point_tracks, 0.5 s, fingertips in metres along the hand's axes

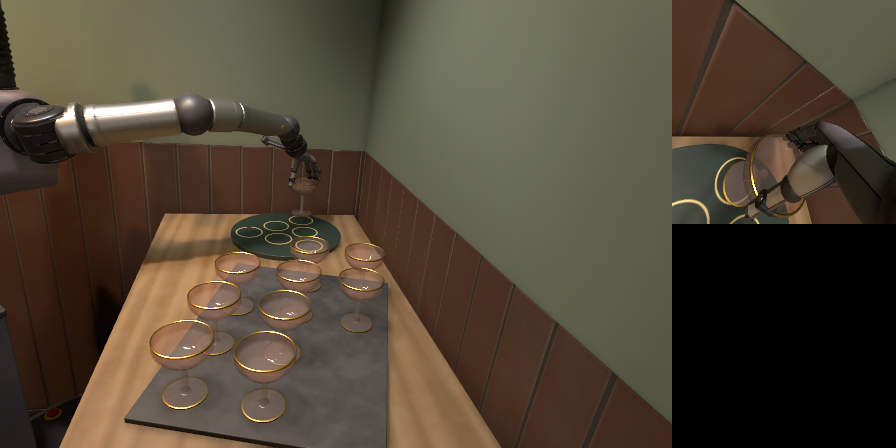R -105 -129 1330, -11 92 37, 61 -23 76, 81, tips 13 -11 103, 17 87 105, 3 86 106, -10 83 102. Base. Camera 525, 8 -92 -37
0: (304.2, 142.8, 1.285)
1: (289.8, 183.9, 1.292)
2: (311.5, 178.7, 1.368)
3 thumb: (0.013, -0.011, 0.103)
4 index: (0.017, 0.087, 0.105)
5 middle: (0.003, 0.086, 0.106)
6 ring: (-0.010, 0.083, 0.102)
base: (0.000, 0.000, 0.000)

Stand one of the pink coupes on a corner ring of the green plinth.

0: (303.4, 149.3, 1.290)
1: (290.4, 189.8, 1.307)
2: (309.9, 183.8, 1.373)
3 thumb: (0.012, 0.019, 0.107)
4 index: (0.015, 0.072, 0.108)
5 middle: (0.005, 0.075, 0.106)
6 ring: (-0.010, 0.078, 0.103)
